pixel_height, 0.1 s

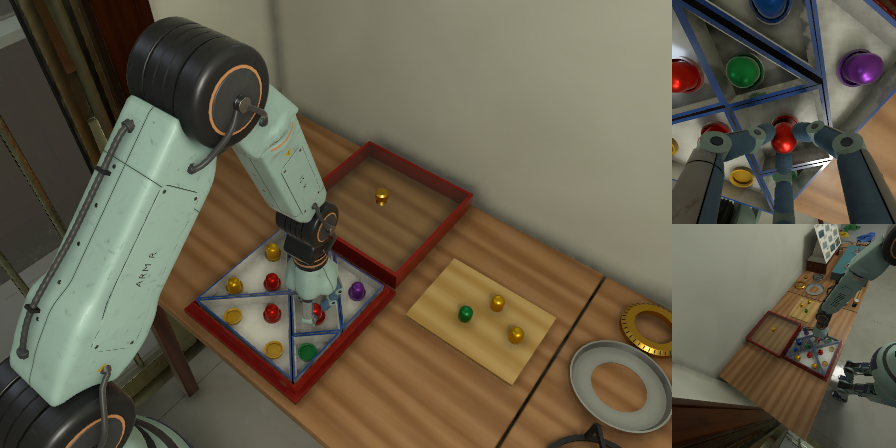R -49 870 562, 0 100 0, 77 0 -64, 21, tips 0 -18 146, 16 9 147, -17 9 146. Base. Camera 920, -1 75 66, 100 1 0

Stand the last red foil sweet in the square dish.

R314307051500500500485t500505498i492496496m507496496 B500500500
